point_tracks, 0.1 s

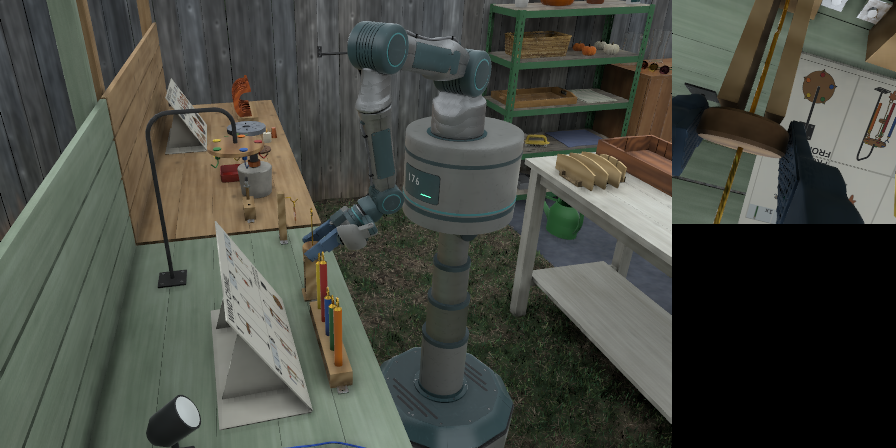R -65 79 1463, -78 61 12, 21 44 -87, 55. Base. Camera 1676, -2 -89 -45
0: (346.1, 225.1, 1.448)
1: (307.9, 246.2, 1.496)
2: (312.7, 260.2, 1.430)
base: (0.000, 0.000, 0.000)

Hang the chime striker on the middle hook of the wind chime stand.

0: (352.9, 221.3, 1.446)
1: (314.6, 242.9, 1.492)
2: (319.3, 255.9, 1.431)
